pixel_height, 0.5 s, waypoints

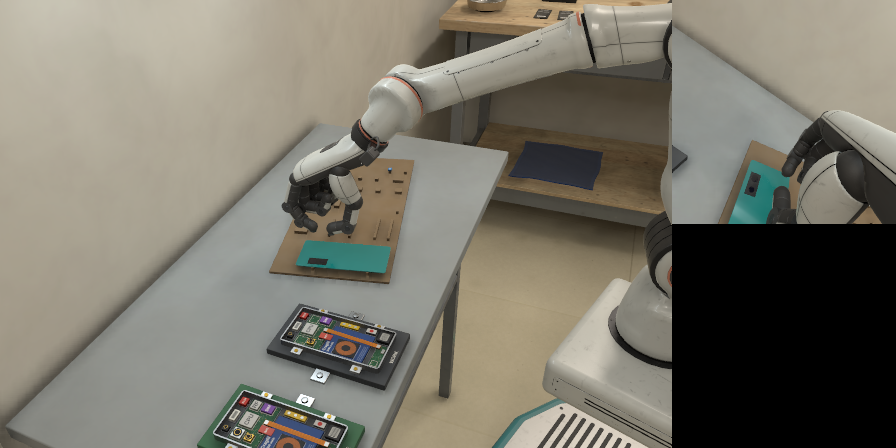R -59 648 906, -3 100 -9, -93 1 36, 5, tips 24 48 155, 25 86 157, 9 62 105, -14 57 94, -31 56 84. Base. Camera 706, -3 57 82, 100 5 0

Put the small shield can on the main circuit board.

R323182049502490500499t500500500i500500500m500500500r500500499l501500500 B500500500
